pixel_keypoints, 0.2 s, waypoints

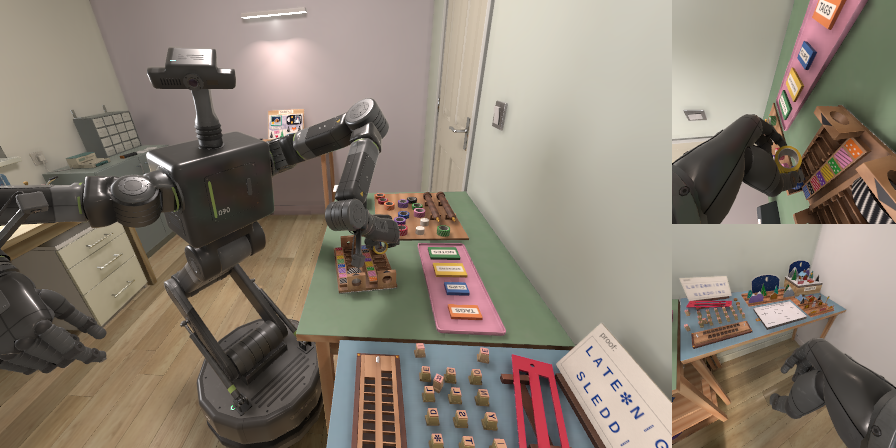R -338 168 425, 44 64 63, 57 35 -74, 21, tips 15 21 125, 15 71 125, 6 43 75, -10 40 66, -21 39 60. L 128 61 858, 1 39 92, -100 9 -3, 24, tips 15 -19 124, 15 -72 125, 6 -45 63, -10 -43 56, -22 -41 51. Base. Camera 547, -6 -88 -46

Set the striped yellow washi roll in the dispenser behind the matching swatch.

R165615501261663497261688504t500500500i500500500m500500500r500500500l500500500 L550513506539535506548534505t501484497i502516497r500500500l501501501 B500500500
